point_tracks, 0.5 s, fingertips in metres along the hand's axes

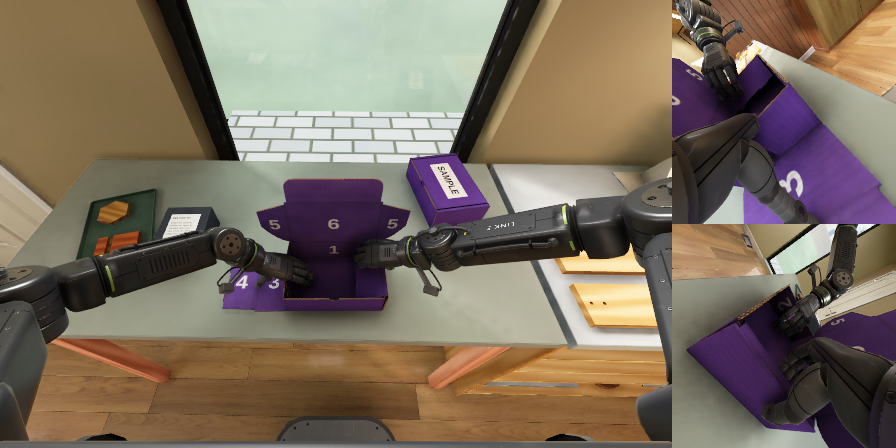R 87 99 696, -10 29 95, -99 -8 -8, 43, tips 13 8 104, 18 65 105, 4 63 105, -10 60 102, -23 74 92. L -129 153 715, 1 60 80, -100 2 -1, 81, tips 13 23 96, 18 -101 96, 4 -104 96, -10 -103 94, -24 -99 77. Base. Head 0 52. Camera 1522, 0 -62 -79
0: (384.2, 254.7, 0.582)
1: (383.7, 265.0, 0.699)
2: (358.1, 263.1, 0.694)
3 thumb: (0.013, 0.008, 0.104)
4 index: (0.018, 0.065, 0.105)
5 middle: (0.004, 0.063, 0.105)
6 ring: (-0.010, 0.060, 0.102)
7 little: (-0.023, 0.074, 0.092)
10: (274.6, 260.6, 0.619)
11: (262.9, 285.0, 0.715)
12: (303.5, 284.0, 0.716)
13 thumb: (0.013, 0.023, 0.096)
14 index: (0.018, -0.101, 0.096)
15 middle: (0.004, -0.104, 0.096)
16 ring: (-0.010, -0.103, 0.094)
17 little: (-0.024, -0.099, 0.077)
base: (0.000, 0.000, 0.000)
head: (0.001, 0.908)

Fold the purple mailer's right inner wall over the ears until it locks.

0: (380.8, 265.4, 0.594)
1: (383.4, 265.4, 0.712)
2: (365.3, 265.4, 0.713)
3 thumb: (0.014, 0.019, 0.103)
4 index: (0.017, 0.054, 0.104)
5 middle: (0.004, 0.056, 0.104)
6 ring: (-0.010, 0.053, 0.102)
7 little: (-0.023, 0.075, 0.091)
10: (275.4, 263.5, 0.629)
11: (262.8, 287.9, 0.723)
12: (303.0, 287.3, 0.724)
13 thumb: (0.013, 0.021, 0.096)
14 index: (0.018, -0.100, 0.097)
15 middle: (0.004, -0.102, 0.097)
17 little: (-0.024, -0.100, 0.076)
